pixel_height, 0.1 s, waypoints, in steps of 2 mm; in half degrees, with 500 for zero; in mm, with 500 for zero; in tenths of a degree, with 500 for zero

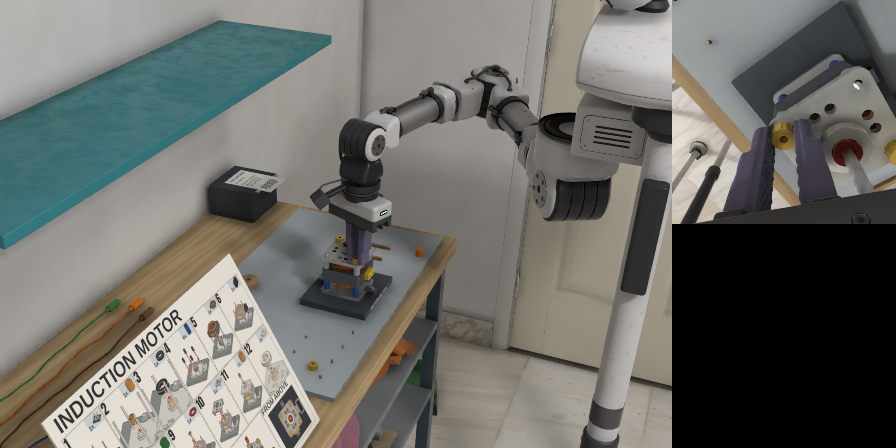R 57 795 1425, 0 100 0, -71 0 71, 16. Base. Camera 1733, 1 46 89, 100 -2 0

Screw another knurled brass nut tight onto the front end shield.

R357254469500611500493 B500500500
